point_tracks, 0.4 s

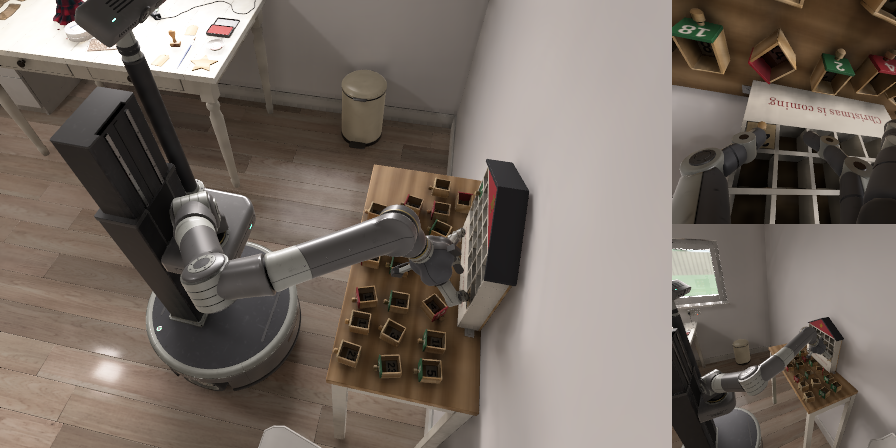R 297 138 1036, 64 45 62, 2 -82 58, 49, tips 0 -36 175, 30 125 157, 0 36 179, -30 124 157. Base. Camera 1050, -1 -58 -81
0: (433.8, 260.6, 0.961)
1: (460.7, 293.5, 1.016)
2: (456.4, 267.7, 1.056)
3: (0.000, -0.036, 0.175)
4: (0.030, 0.125, 0.157)
5: (0.000, 0.036, 0.179)
6: (-0.030, 0.124, 0.157)
base: (0.000, 0.000, 0.000)

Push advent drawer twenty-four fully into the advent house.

0: (419.7, 252.4, 0.978)
1: (447.3, 285.8, 1.031)
2: (443.4, 259.7, 1.073)
3: (0.000, -0.039, 0.176)
6: (-0.030, 0.124, 0.158)
